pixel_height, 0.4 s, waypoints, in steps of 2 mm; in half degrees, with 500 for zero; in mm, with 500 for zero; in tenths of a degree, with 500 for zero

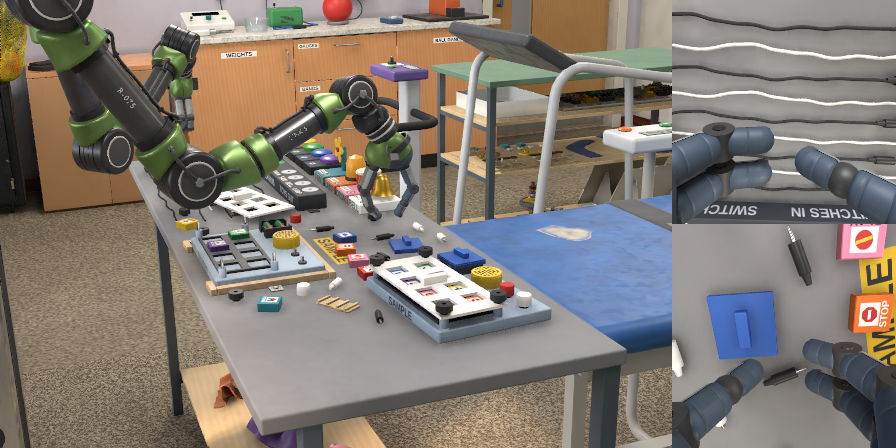R 83 510 1693, -4 100 -1, -99 -4 -17, 27, tips 0 -23 146, 12 21 147, -12 21 147. L -396 456 2255, 0 100 0, -27 0 96, 13, tips 0 15 129, 12 -14 130, -12 -14 131. Base. Camera 1387, -1 30 95, 100 3 0

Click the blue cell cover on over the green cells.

R407215432501503496501t500500500i500500500m500500500 L184130465500500500499t500500500i500500500m500500500
